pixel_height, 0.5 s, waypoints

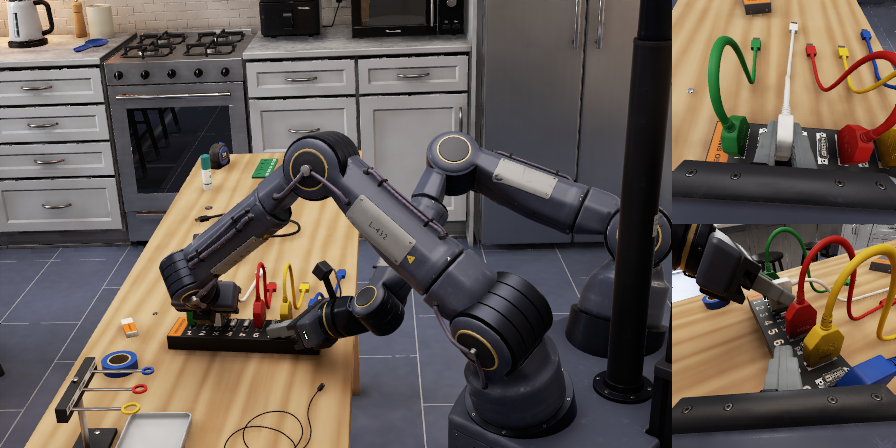R -141 759 1390, -81 38 44, 48 1 88, 0. L -245 747 1452, 11 67 74, 99 1 -15, 14. Base. Camera 803, -2 37 93, 100 4 0

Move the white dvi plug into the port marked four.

R276337029498500496500 L218302072500500500486 B500500500
